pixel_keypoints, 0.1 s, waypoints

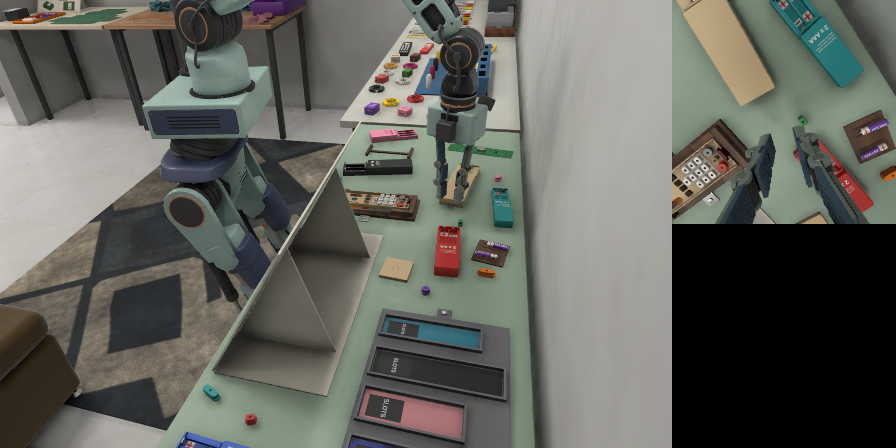R 236 -70 988, 6 82 56, 77 32 -55, 26. Base. Camera 588, -6 -83 -56

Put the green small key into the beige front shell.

R626375494612453488631458499 B500500500
